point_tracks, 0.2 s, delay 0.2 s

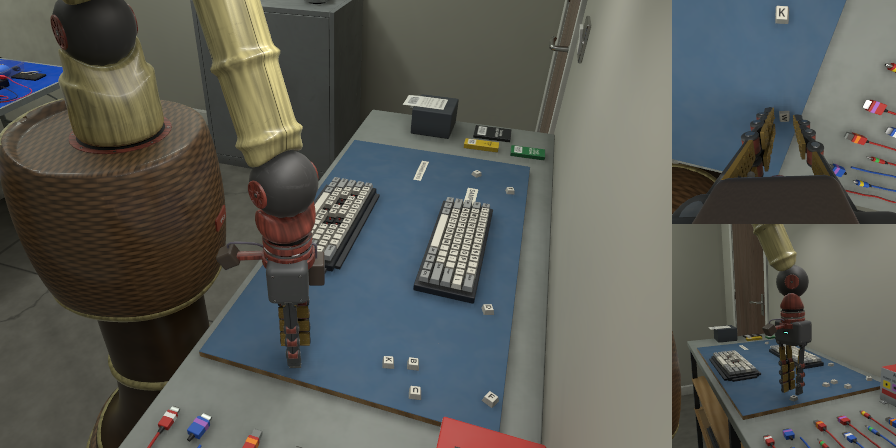R -62 179 800, 0 82 57, 1 57 -82, 28. Base. Camera 657, 0 -82 -57
0: (289.4, 282.0, 0.731)
1: (294.2, 331.3, 0.820)
2: (292.7, 355.6, 0.780)
base: (0.000, 0.000, 0.000)

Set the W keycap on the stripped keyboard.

0: (290.3, 291.0, 0.739)
1: (294.8, 338.8, 0.827)
2: (293.4, 363.3, 0.788)
